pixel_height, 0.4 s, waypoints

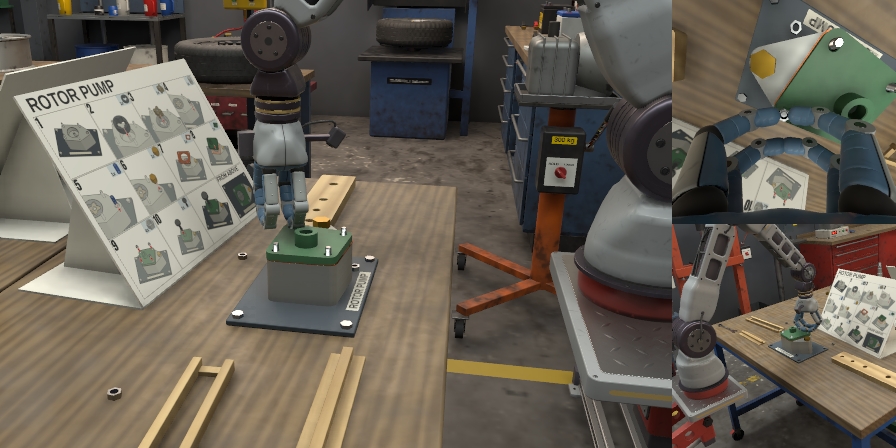R -76 326 881, -1 100 0, 27 1 -96, 7, tips 18 -11 130, 18 12 130, -18 5 129, -18 -6 129. Base. Camera 405, 0 34 94, 100 -1 0

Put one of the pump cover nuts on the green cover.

R282222078499608500493t500512492i500480487m500482488r500517488 B500500500
